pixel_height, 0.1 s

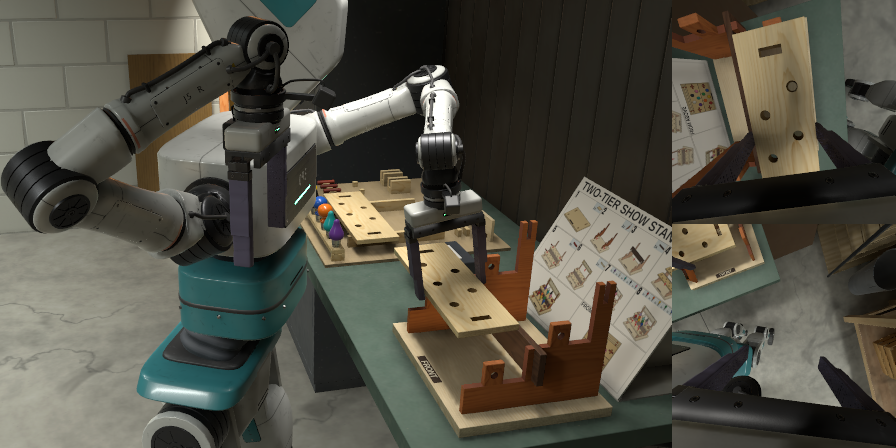R -94 415 980, 0 100 0, -23 0 -97, 128. L 220 628 1282, 16 98 6, -96 17 -24, 107. Base. Camera 786, 1 37 93, 100 -2 0

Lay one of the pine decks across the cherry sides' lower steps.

R260236371500500500500 L457302141499500499490
